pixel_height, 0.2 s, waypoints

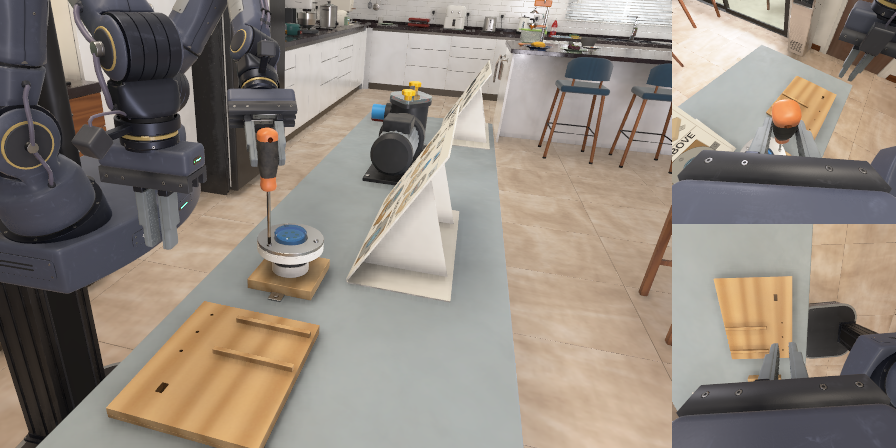R -205 285 537, -1 100 0, -98 -1 20, 13. L -98 241 742, 19 63 -75, -97 1 -24, 33. Base. Camera 486, 2 43 90, 100 -5 0

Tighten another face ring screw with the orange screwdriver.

R161235202500500500500 L267159240500519501490 B500500500
